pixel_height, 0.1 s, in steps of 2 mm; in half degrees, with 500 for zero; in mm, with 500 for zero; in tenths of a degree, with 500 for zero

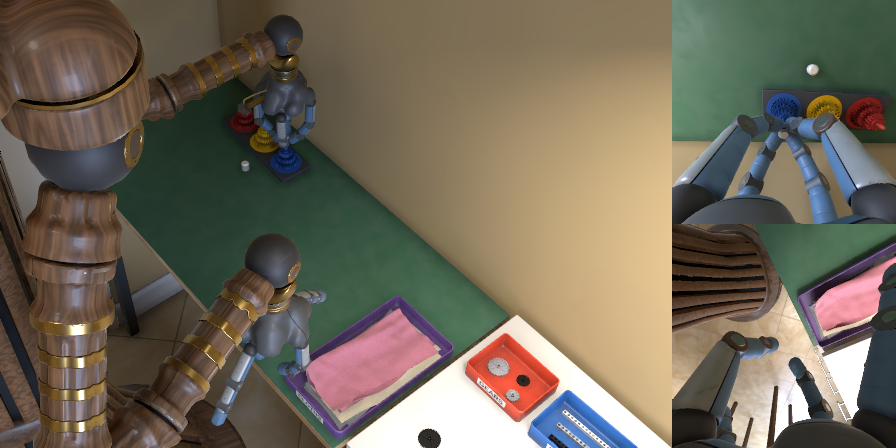R -73 1323 848, -3 100 4, 83 5 -55, 28, tips 0 -24 179, 146 0 157, 0 24 179, -146 0 158. L -76 1422 1506, 0 100 0, -100 0 8, 11, tips 0 15 178, 14 0 178, 0 -15 178, -16 0 178. Base. Camera 2297, 2 75 66, 100 -3 0

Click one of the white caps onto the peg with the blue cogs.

R271358487500500500500t500500500i500500500m500500500r500500500 L284136436500500500490t500481488i473500482m501526482r528499481 B500500500
